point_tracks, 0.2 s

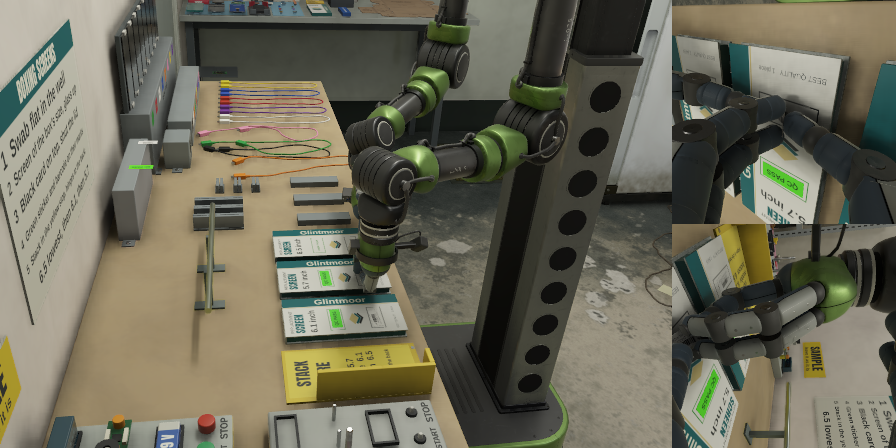R 50 12 1114, -7 55 -83, 4 -83 -56, 126, tips 0 -74 146, 12 75 146, -12 74 147. L 51 84 1120, -11 40 91, 4 92 -40, 0, tips 0 8 145, 12 -8 146, -12 -7 147. Base. Camera 1463, 5 -87 -50
0: (365.5, 194.4, 1.214)
1: (360.7, 263.3, 1.155)
2: (366.4, 194.1, 1.074)
3: (0.000, -0.074, 0.146)
4: (0.012, 0.075, 0.146)
5: (-0.012, 0.074, 0.147)
10: (375.0, 245.3, 1.011)
11: (364.2, 276.1, 1.116)
12: (363.5, 265.3, 1.124)
13: (0.000, 0.008, 0.145)
14: (0.012, -0.008, 0.146)
15: (-0.012, -0.007, 0.147)
base: (0.000, 0.000, 0.000)

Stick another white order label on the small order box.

0: (365.5, 194.8, 1.214)
1: (360.7, 263.6, 1.155)
2: (366.5, 194.5, 1.074)
3: (0.000, -0.077, 0.145)
4: (0.012, 0.074, 0.147)
5: (-0.012, 0.074, 0.146)
10: (375.1, 243.7, 1.013)
11: (364.3, 274.6, 1.118)
12: (363.6, 263.9, 1.126)
13: (0.000, 0.006, 0.145)
14: (0.012, -0.007, 0.146)
15: (-0.012, -0.005, 0.147)
